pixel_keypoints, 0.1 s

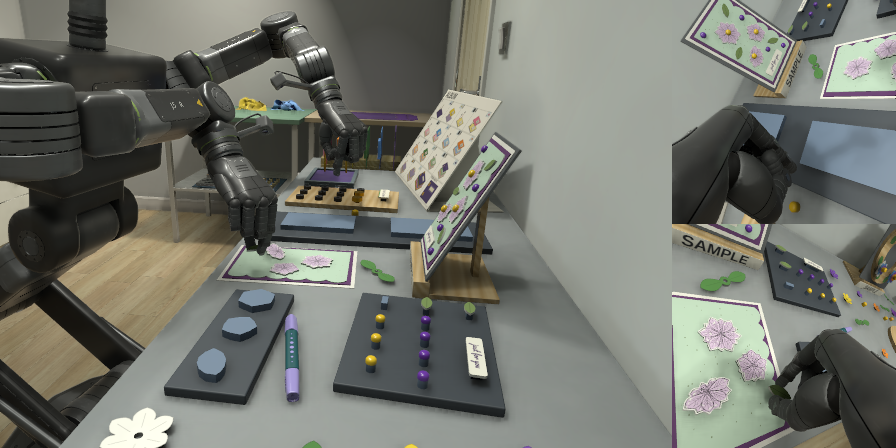R -125 31 756, -3 95 32, 71 24 -66, 2, tips 15 34 124, 16 58 126, 6 44 67, -10 42 59, -21 41 54. L 4 -109 976, -3 95 32, -63 -26 73, 0, tips 21 -44 80, 18 -46 124, 7 -44 75, -10 -40 66, -22 -39 60. Base. Camera 325, 3 -95 -32

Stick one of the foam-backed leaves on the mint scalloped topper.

R419435510418544508424548512t501507498i501494498m500500500r500500500l501500500 L503328500t500499500i500498501m500500500r500500500l500500500 B500500500
